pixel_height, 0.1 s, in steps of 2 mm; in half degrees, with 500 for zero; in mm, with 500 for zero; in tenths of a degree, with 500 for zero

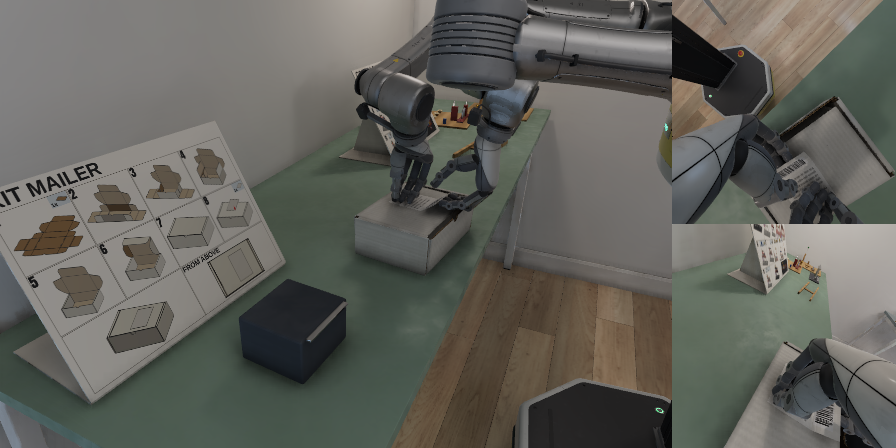R 129 407 952, -21 98 -5, 55 16 82, 0, tips 18 45 134, 25 54 135, 6 52 134, -11 55 131. L 213 387 917, -67 58 46, -48 -81 33, 24, tips 15 -30 134, 25 -71 135, 6 -71 135, -11 -71 131. Base. Camera 1282, 0 45 89, 100 0 0

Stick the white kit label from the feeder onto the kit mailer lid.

R403187440505500494500t501513496i498493497m500499499r500501500 L441191448500500500499t500501500i500500500m501501501r500501500 B500500500
